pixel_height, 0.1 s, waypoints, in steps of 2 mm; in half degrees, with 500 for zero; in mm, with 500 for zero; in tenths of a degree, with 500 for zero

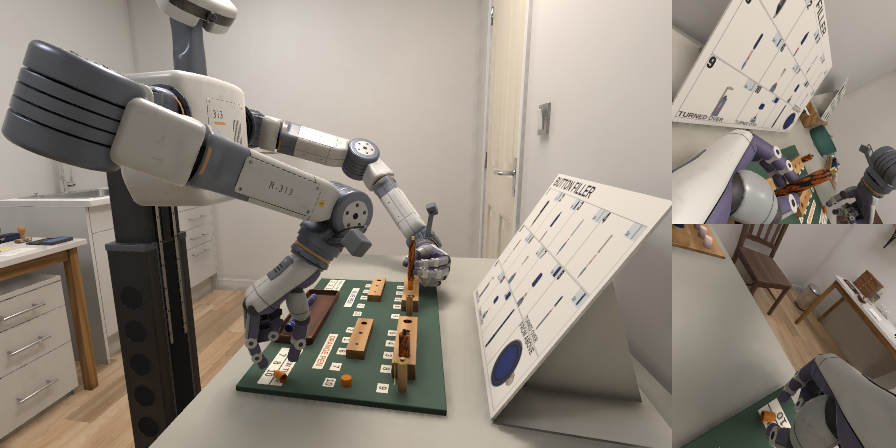R -88 275 490, 0 100 0, -94 0 -35, 14, tips 15 26 124, 15 67 125, 6 43 75, -10 40 66, -22 40 60. L 155 237 769, -72 -5 -69, -67 -18 72, 10, tips 15 -33 125, 24 -57 125, 6 -59 126, -10 -43 55, -22 -42 51. Base. Camera 1121, -1 18 98, 100 3 0

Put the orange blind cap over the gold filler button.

R276354423501500500499t500500499i500500500m500500500r500500500l500499500 L413264442501500501490t501491498i499505498m499505498r500501500l501501501 B500500500
